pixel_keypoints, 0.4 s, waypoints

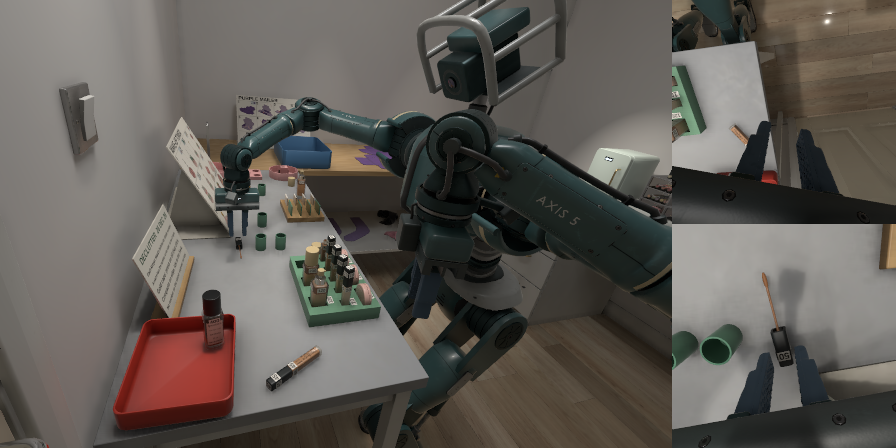R -273 20 948, -11 90 43, -94 5 -34, 23. L 110 99 449, -11 89 44, -5 43 -90, 28. Base. Camera 1305, 11 -90 -43

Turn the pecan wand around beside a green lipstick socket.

R402466516 L604488500585628500579594500 B500500500
